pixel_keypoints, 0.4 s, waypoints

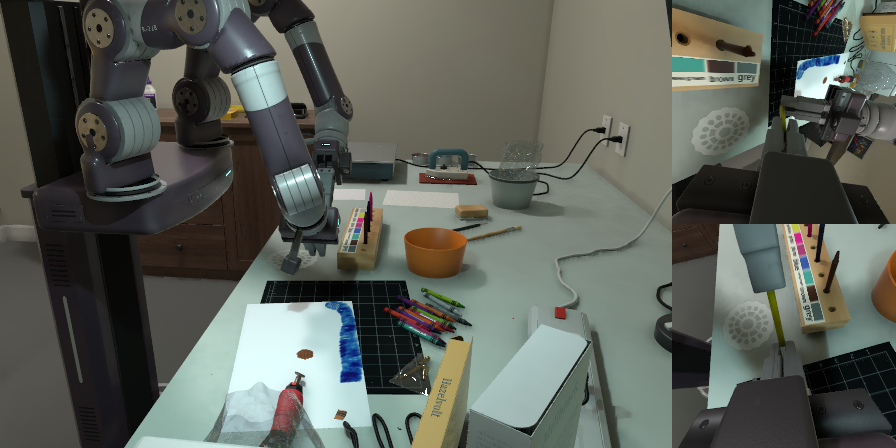R -34 42 993, 10 42 90, 99 4 -13, 7. L -24 -34 1035, -9 90 -42, -11 -43 -90, 7. Base. Camera 442, -1 -94 -34

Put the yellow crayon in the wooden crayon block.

R471491500469531501493533499 L492393500486468502487476497 B500500500
